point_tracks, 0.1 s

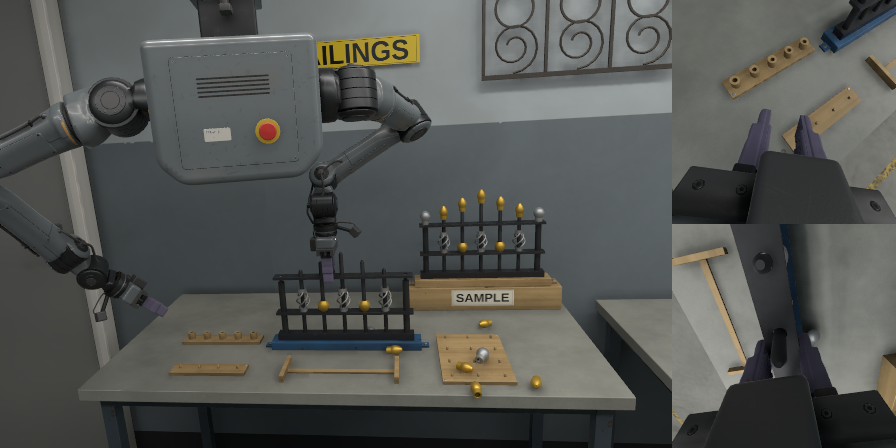R -19 149 1456, 7 97 23, 12 -23 96, 32. L -489 235 1405, 60 54 59, 62 15 -77, 29. Base. Camera 1468, -6 -97 -24
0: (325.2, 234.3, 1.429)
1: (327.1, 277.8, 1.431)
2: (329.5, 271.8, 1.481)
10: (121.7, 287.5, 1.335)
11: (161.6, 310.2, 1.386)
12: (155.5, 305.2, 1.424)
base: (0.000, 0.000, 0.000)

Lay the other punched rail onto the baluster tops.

0: (325.9, 234.6, 1.432)
1: (328.9, 276.1, 1.449)
2: (329.8, 273.8, 1.468)
10: (121.7, 287.5, 1.335)
11: (161.7, 310.1, 1.387)
12: (155.6, 305.2, 1.425)
